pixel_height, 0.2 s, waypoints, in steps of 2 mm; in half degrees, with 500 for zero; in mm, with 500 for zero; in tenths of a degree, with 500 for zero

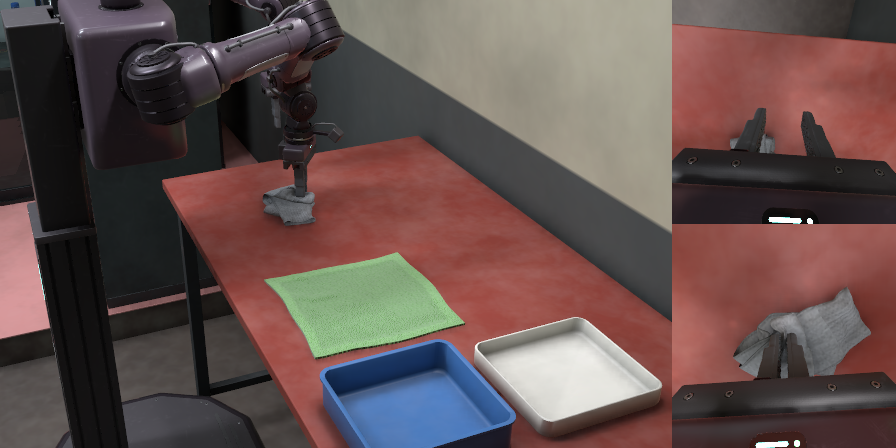R -92 854 1830, 0 100 0, -23 0 -97, 7. L -128 756 2016, 0 100 0, 93 0 37, 41. Base. Camera 1693, -1 46 89, 100 2 0

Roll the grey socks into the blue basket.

R300191420500500500498 L287120468 B500500500
